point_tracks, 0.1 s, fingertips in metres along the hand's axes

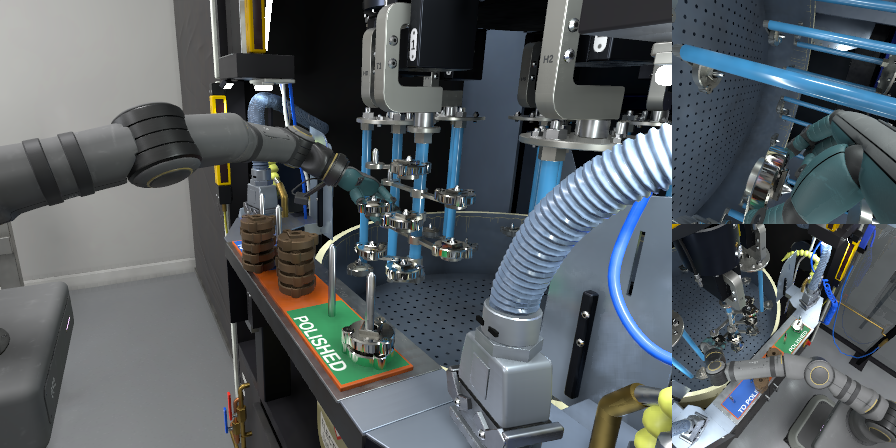R 97 -15 813, 55 75 -38, 72 -19 67, 34, tips 13 7 104, 13 70 105, 5 36 62. Base. Camera 1163, 1 -96 -29
0: (350.7, 170.2, 0.858)
1: (377.2, 217.6, 0.795)
2: (395.6, 212.6, 0.831)
3 thumb: (0.013, 0.007, 0.104)
4 index: (0.013, 0.070, 0.105)
5 middle: (0.005, 0.036, 0.062)
base: (0.000, 0.000, 0.000)

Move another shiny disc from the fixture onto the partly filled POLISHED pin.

0: (350.9, 170.2, 0.857)
1: (380.5, 216.9, 0.799)
2: (393.1, 213.4, 0.823)
3 thumb: (0.014, 0.023, 0.103)
4 index: (0.014, 0.055, 0.104)
5 middle: (0.005, 0.036, 0.059)
